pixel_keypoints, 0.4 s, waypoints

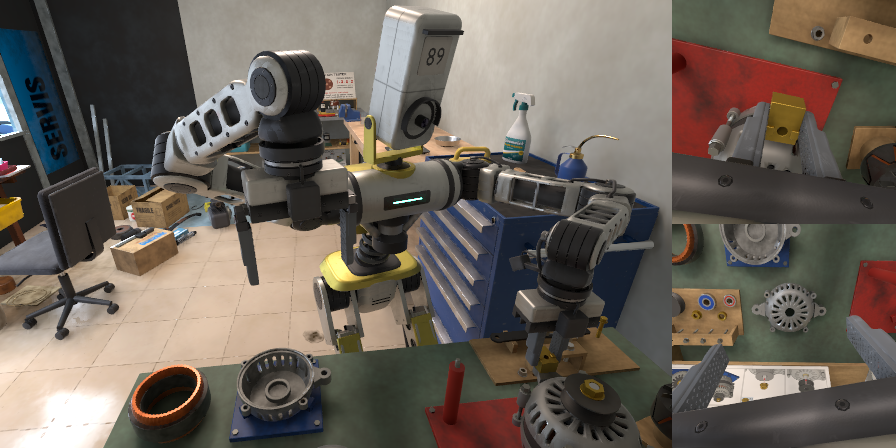R -42 48 455, 3 91 42, 94 -17 29, 110. L 343 217 604, 3 90 43, 99 -7 8, 28. Base. Camera 594, -3 -91 -42

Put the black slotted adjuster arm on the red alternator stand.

L722605498723690500687695498 B500500500
